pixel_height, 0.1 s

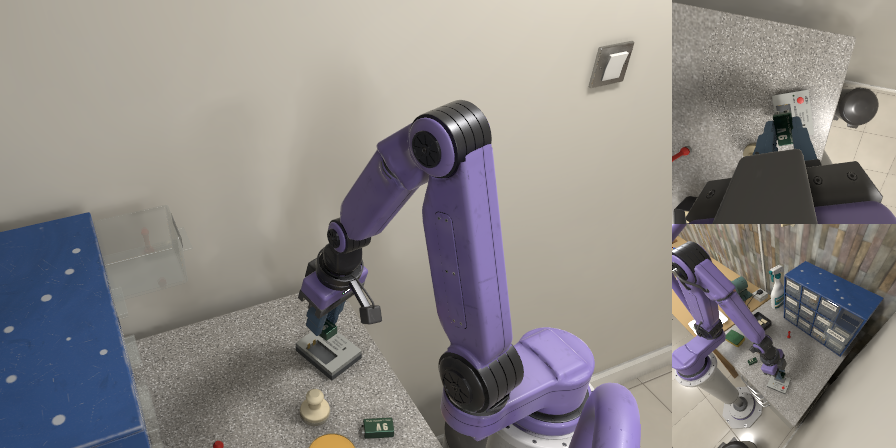R -15 781 760, -18 97 17, 71 1 71, 25. Camera 878, 1 61 79, 100 -1 0

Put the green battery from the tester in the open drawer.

R314300137500492501475
